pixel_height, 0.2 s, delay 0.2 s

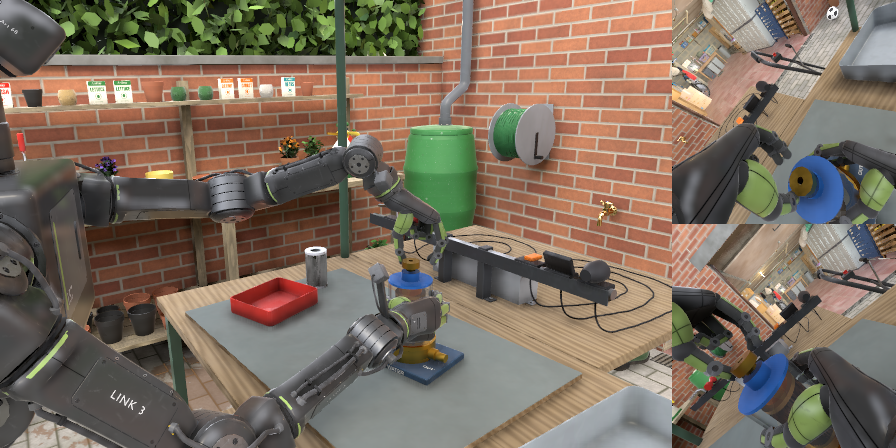R 132 405 931, -8 17 98, 100 0 8, 76, tips 15 1 124, 22 91 126, 5 92 126, -13 94 122, -27 91 108. L 150 326 944, -1 100 1, -100 -1 -10, 40, tips 11 -18 124, 24 -73 125, 6 -73 125, -10 -40 66, -22 -39 60. Base. Camera 540, -1 26 97, 100 3 0

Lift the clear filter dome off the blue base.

R409299134500500500485t499534497i499483500m500491500r500495500l500497501 L411266214500500499497t505497501i500500500m500500500r500500499l501499499 B500500500
